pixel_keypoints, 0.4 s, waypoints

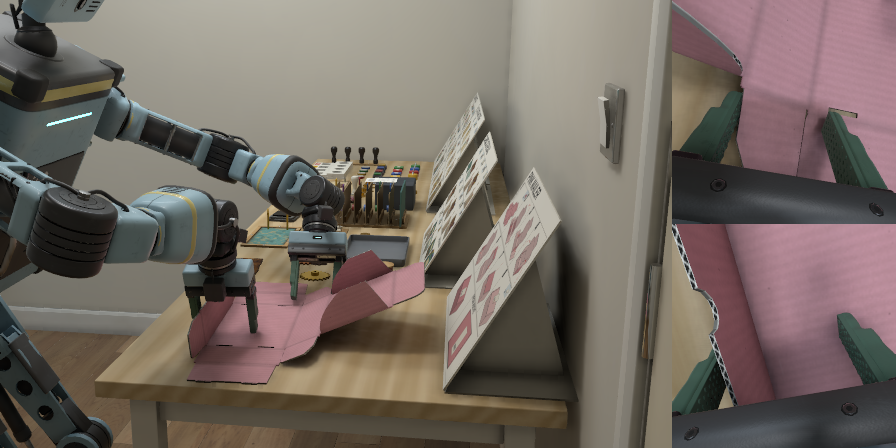R -190 174 1442, 6 87 49, 99 0 -13, 84. L -41 132 1582, -6 90 -44, -100 -3 9, 67. Base. Camera 533, 0 -97 -24

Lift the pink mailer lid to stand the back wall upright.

R381565502359651501420655501 L475504498449588498491590498
